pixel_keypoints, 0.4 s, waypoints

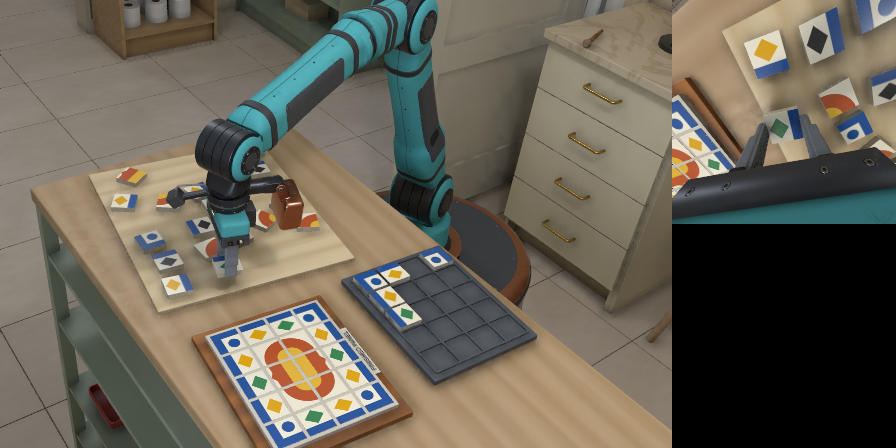R -189 63 1410, -9 80 60, -34 -59 73, 44. Camera 1824, 9 -80 -60

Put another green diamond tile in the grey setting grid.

R491452515492549517479522511
